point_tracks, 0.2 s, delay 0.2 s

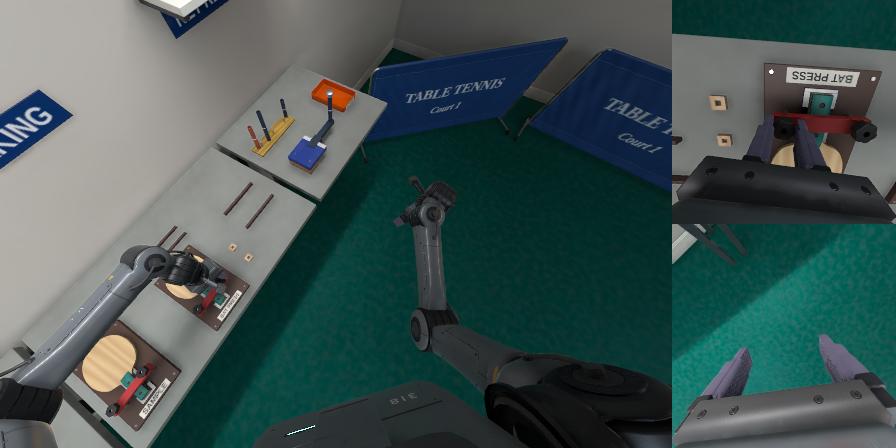R 269 -32 838, -13 23 97, 81 -53 23, 94. L -404 195 774, 0 37 93, -61 74 -29, 30. Base. Camera 864, 0 -36 -93
0: (423.1, 204.6, 0.722)
1: (395.4, 222.5, 0.824)
2: (417.9, 206.5, 0.851)
10: (198.2, 274.0, 0.663)
11: (212.5, 285.3, 0.767)
12: (223.5, 273.6, 0.782)
base: (0.000, 0.000, 0.000)

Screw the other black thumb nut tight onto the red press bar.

0: (423.0, 204.6, 0.722)
1: (395.3, 222.5, 0.824)
2: (417.8, 206.5, 0.851)
10: (198.0, 274.2, 0.663)
11: (215.7, 282.0, 0.771)
12: (219.9, 277.1, 0.777)
